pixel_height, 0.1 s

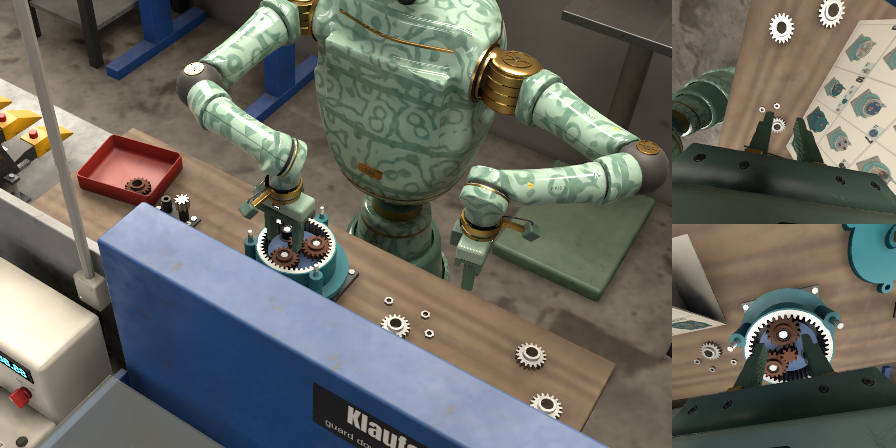R -65 1235 1186, 0 100 0, -83 0 55, 48. L 274 1187 1057, 0 100 0, -40 0 -92, 29. Base. Camera 1404, 2 71 71, 100 -3 0

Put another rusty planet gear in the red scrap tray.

R283239166500500499500 L470275217 B500500500
